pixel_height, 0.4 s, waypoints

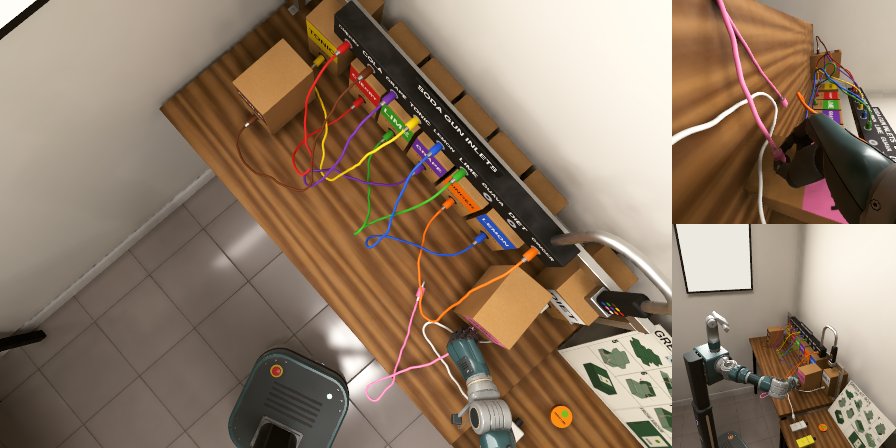R 344 1282 -168, 44 75 50, -75 0 66, 3, tips 14 34 124, 16 59 125, 7 45 63, -10 43 55, -22 42 50. Base. Camera 1338, 1 100 9, 100 -1 0

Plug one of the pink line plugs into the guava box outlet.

R468334056500500500502t500499500i500502500m500500500r500500500l501500500 B500500500
